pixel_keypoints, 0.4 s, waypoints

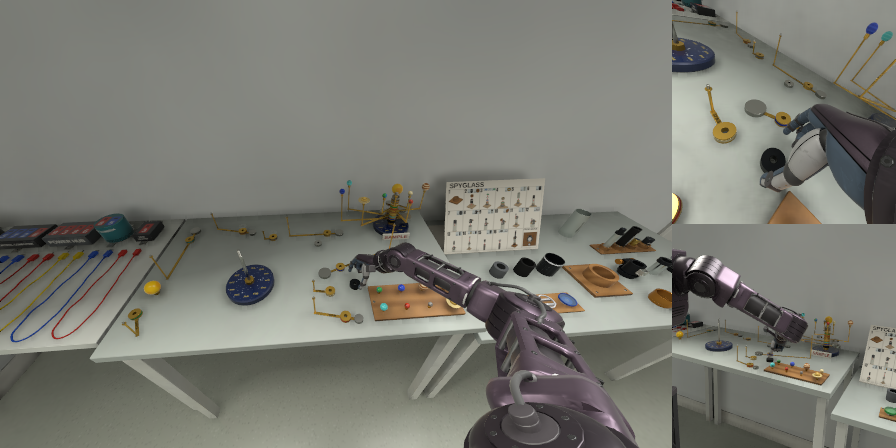R 63 171 738, -34 81 47, -39 -58 72, 42, tips 13 2 104, 13 76 106, 5 37 62, -8 34 55, -18 33 50. Base. Camera 635, 0 -78 -63

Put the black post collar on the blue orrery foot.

R533546526522596531514578519t500507500i500491500m500500499r500500499l500500500
